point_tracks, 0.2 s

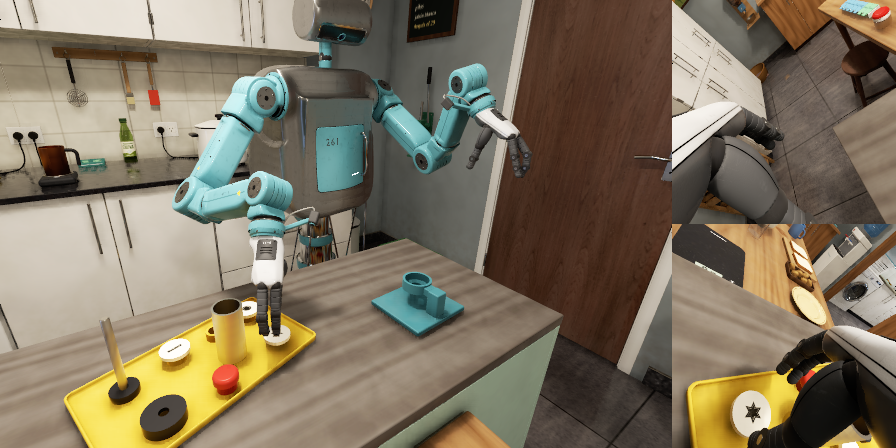R -110 161 600, -1 93 35, 2 35 -93, 64, tips 15 8 124, 24 86 125, 6 86 125. L 379 -134 806, -1 93 36, -69 -27 67, 96, tips 15 12 123, 21 -106 124, 4 -106 125. Base. Camera 437, 1 -93 -36
0: (269.5, 252.4, 0.557)
1: (276.7, 299.9, 0.639)
2: (269.7, 328.5, 0.560)
3: (0.015, 0.008, 0.124)
4: (0.024, 0.086, 0.125)
5: (0.006, 0.086, 0.125)
10: (502.6, 114.8, 0.763)
11: (470.0, 163.7, 0.845)
12: (518.7, 171.3, 0.767)
13: (0.015, 0.012, 0.123)
14: (0.021, -0.106, 0.124)
15: (0.004, -0.106, 0.125)
base: (0.000, 0.000, 0.000)

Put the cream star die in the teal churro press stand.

0: (270.8, 260.3, 0.563)
1: (277.7, 306.2, 0.645)
2: (270.9, 335.5, 0.566)
